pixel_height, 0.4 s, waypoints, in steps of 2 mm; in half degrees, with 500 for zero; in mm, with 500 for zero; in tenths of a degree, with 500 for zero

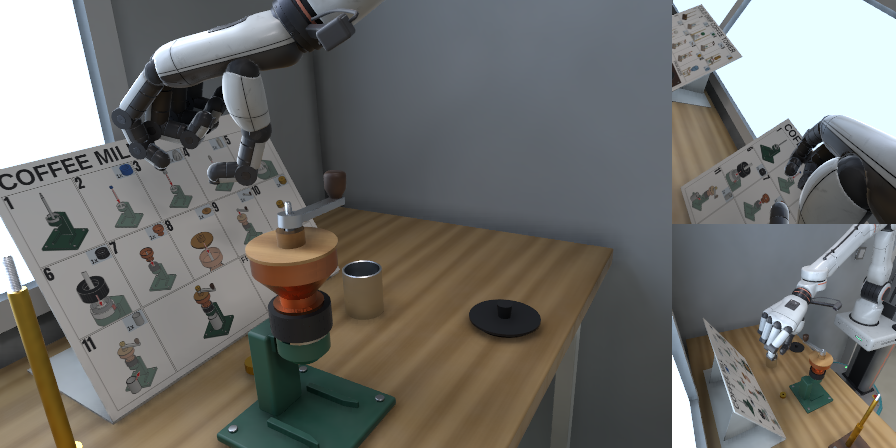R -173 146 575, -33 93 14, -94 -34 2, 23, tips 24 36 154, 24 98 156, 9 62 105, -14 57 94, -31 55 85. Base. Camera 1168, -3 35 94, 100 8 0

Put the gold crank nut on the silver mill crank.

R217220482499453484501t500500500i500500500m500500500r500501499l500500500 B500500500
